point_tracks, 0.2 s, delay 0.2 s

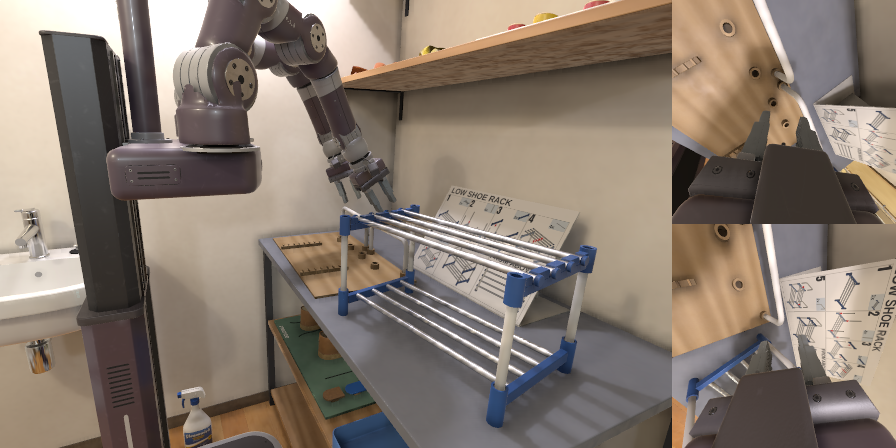R 140 -60 1036, 50 78 37, 78 -59 20, 39. L 55 -94 1260, 36 91 20, 89 -28 -34, 39. Base. Camera 446, 2 -97 -26
0: (364.1, 166.8, 0.992)
1: (376.0, 208.0, 1.030)
2: (391.6, 196.0, 1.042)
10: (338.3, 163.7, 1.237)
11: (358.6, 193.4, 1.250)
12: (343.1, 198.7, 1.271)
base: (0.000, 0.000, 0.000)

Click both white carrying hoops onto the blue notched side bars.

0: (354.4, 181.2, 1.053)
1: (369.4, 217.7, 1.095)
2: (383.5, 204.8, 1.103)
10: (335.9, 166.1, 1.290)
11: (356.5, 192.9, 1.320)
12: (341.6, 199.5, 1.324)
